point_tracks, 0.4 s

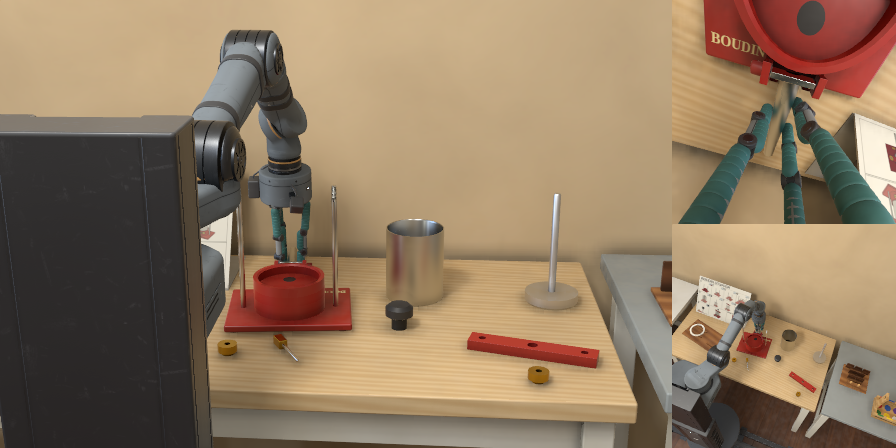R -94 77 1914, 2 92 40, -52 35 -78, 32. Base. Camera 723, -1 -95 -31
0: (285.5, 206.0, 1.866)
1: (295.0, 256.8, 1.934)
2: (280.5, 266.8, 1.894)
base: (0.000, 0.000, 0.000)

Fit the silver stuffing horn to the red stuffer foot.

0: (285.7, 210.7, 1.869)
1: (294.2, 261.9, 1.934)
2: (281.8, 270.5, 1.900)
